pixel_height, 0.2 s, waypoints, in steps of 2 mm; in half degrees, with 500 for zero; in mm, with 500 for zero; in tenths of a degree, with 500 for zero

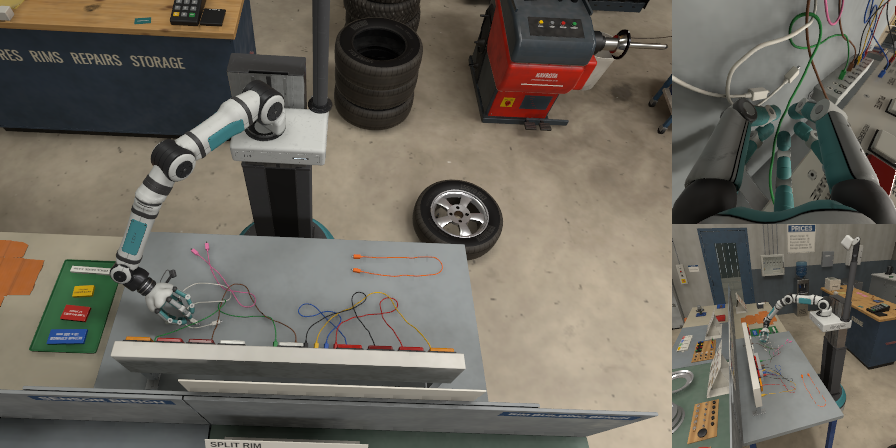R -455 1469 571, 68 64 -35, 20 -62 -76, 25, tips 0 -20 147, 21 -7 147, 12 17 147, -12 16 147, -20 -6 147. Base. Camera 2393, 3 84 54, 100 -4 0

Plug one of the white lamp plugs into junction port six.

R188314460500499500496t500501500i498501500m499498500r501499500l502501500 B500500500
